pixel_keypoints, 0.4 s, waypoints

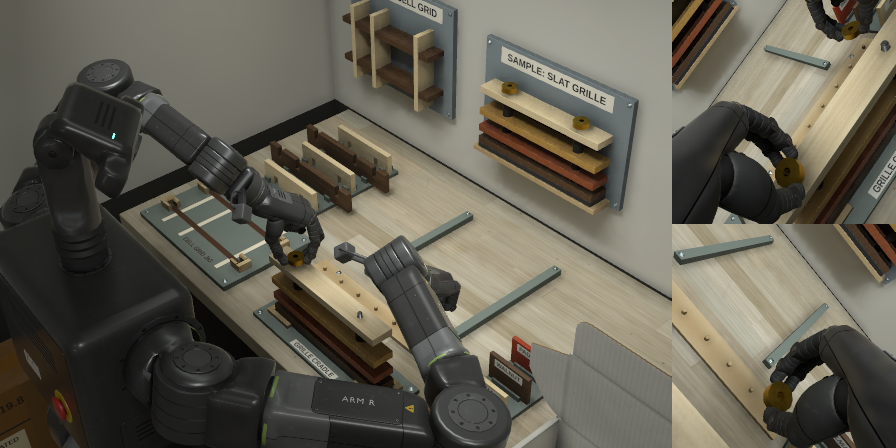R 141 156 1580, 6 79 60, 55 -53 65, 21, tips 15 28 124, 24 64 126, 6 65 126, -10 41 57, -21 41 52. L -68 54 1647, 6 79 61, -97 18 -15, 22, tips 16 -27 124, 24 -64 125, 6 -64 125, -10 -43 56, -22 -42 51. Base. Camera 2040, -6 -79 -61

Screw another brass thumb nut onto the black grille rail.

R569539485568635487572618484t501515496i499493498m500492497r499501500l500501499 L453460500451548501467545499t503486496i499507498m500506497r500500500l500500500 B500500500
